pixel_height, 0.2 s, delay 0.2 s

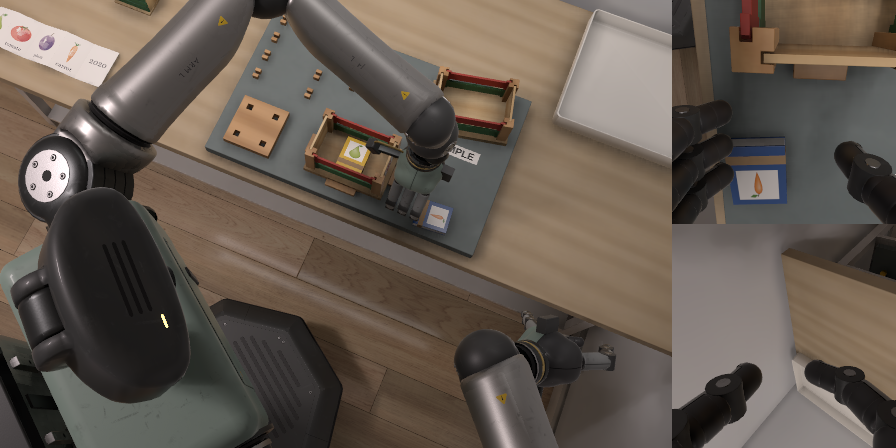R 365 999 111, 76 62 20, -64 68 35, 27, tips 0 -23 145, 23 102 129, 0 21 146, -23 102 129. L 137 1154 413, -1 100 -1, 43 1 90, 65, tips 0 42 145, 23 -40 147, 0 -40 147, -23 -40 147. Base. Camera 1235, 0 96 29, 100 0 0

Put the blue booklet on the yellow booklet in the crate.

R588346236500500500501t500500500i500500500m500500500r500500500 L419191085500497500501t500500500i500500500m500500500r500500500 B500500500
